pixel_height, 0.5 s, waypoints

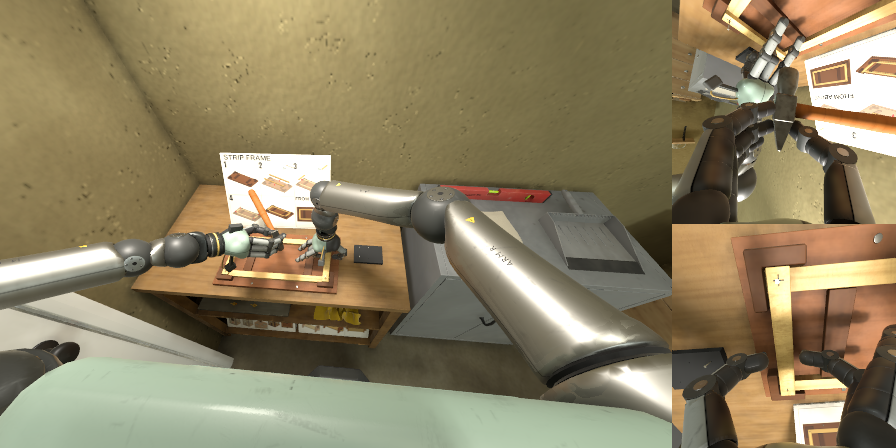R -30 715 406, 0 100 0, -100 0 7, 31, tips 0 -25 129, 23 103 129, 0 24 131, -23 102 129. L -183 542 381, 71 49 51, -62 8 78, 13, tips 0 13 144, 23 -18 145, 0 -18 145, -23 -31 147. Base. Head 5 52. Camera 765, 0 79 62, 100 0 0

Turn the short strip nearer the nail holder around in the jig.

R327260030501500500499t500500500i500500500m500500500r500500500 L273235224500500500487t500481491i500514494m500515495r500500500 B500500500
